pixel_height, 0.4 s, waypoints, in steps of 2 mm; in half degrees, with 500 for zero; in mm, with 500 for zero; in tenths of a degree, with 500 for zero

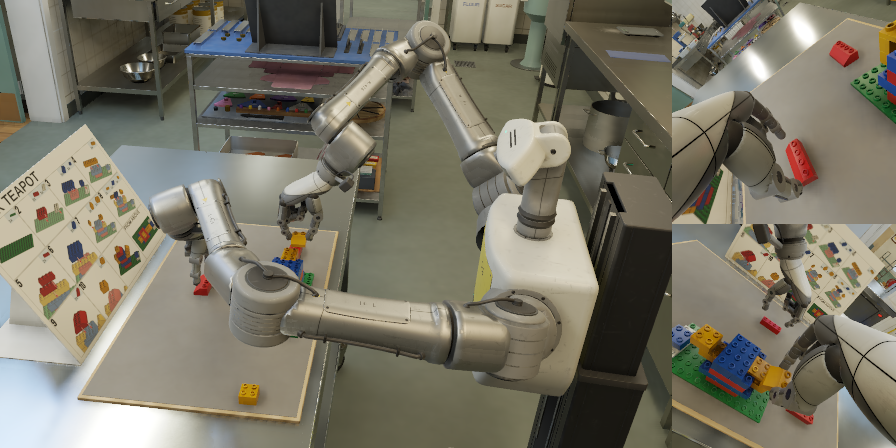R -55 715 1188, 1 100 0, -100 1 9, 13, tips 15 30 134, 17 72 135, 7 47 71, -11 44 62. L -265 796 1167, 1 100 0, -7 0 -100, 40, tips 12 -11 134, 17 -88 135, 6 -47 80, -11 -43 71. Base. Camera 1702, 2 50 87, 100 -3 0

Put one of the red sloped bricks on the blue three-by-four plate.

R282261492500502500487t501518495i502481495m500501497r500502498 L202267453500500501504t500502500i500495500m501500500r500499500 B500500500
